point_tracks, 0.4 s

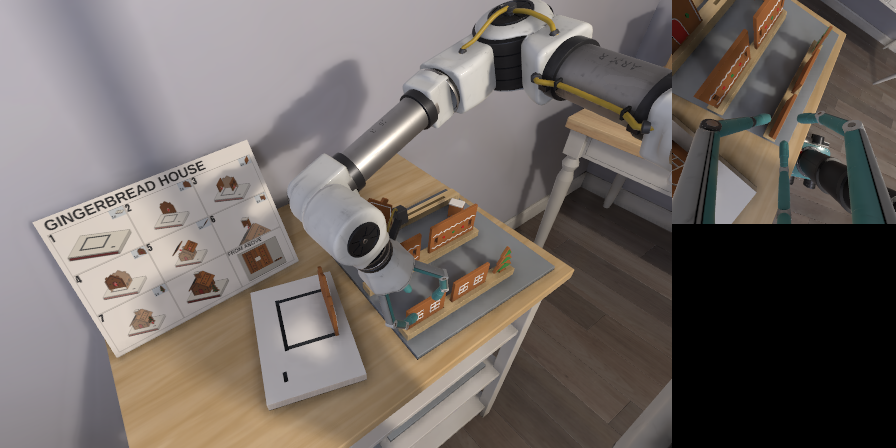R 146 135 690, 46 46 76, 51 56 -65, 46, tips 0 -30 200, 25 15 200, -25 15 200. Base. Camera 691, -9 -72 -68
0: (393.6, 274.7, 0.599)
1: (405.5, 286.6, 0.711)
2: (429.7, 312.1, 0.668)
3: (0.000, -0.030, 0.200)
4: (0.025, 0.015, 0.200)
5: (-0.025, 0.015, 0.200)
base: (0.000, 0.000, 0.000)

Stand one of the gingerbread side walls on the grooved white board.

0: (400.7, 268.4, 0.607)
1: (411.4, 281.1, 0.719)
2: (435.7, 305.9, 0.676)
4: (0.025, 0.015, 0.199)
base: (0.000, 0.012, 0.000)
